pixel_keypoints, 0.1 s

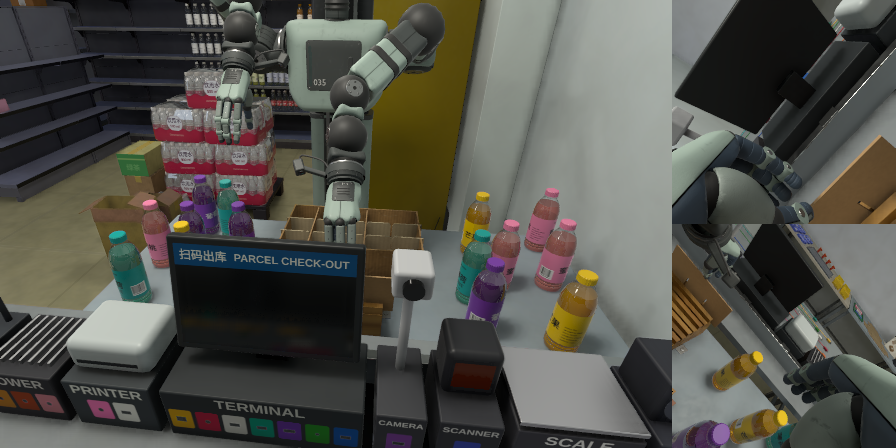R -188 -186 761, 0 87 49, -12 49 -86, 81, tips 13 -10 103, 18 89 104, 3 90 105, -11 90 102. L -1 49 613, -1 94 34, 5 -34 94, 12, tips 13 -27 104, 18 -52 106, 3 -52 105, -10 -52 102. Base. Camera 468, 0 -87 -49

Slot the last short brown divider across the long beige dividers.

R399265500 L499440502499541505498555498t500500500i500500500m500500500r500500500 B500500500
